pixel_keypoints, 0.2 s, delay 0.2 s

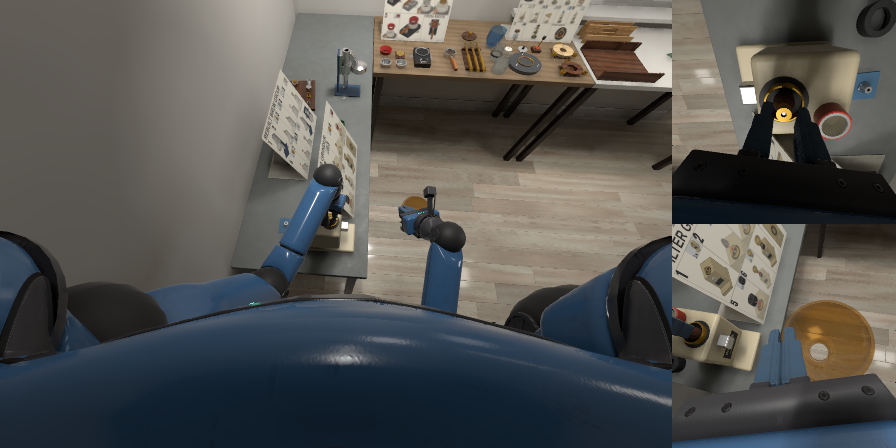R 212 -41 767, -19 -32 93, 97 -24 11, 4. L -21 -31 862, 0 42 91, -95 -27 13, 27. Base. Camera 988, 0 -42 -91

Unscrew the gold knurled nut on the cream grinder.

R586497500564480500569478499 L492460504491478510496494496
